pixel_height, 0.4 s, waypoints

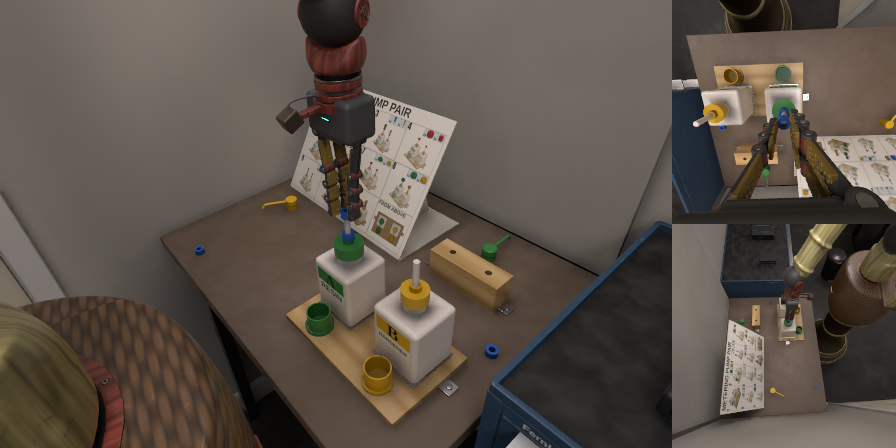R -12 376 562, 0 100 0, -62 0 78, 19. Base. Camera 610, -5 59 80, 100 8 0

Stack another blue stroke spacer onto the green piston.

R346206230500500499496 B501500500
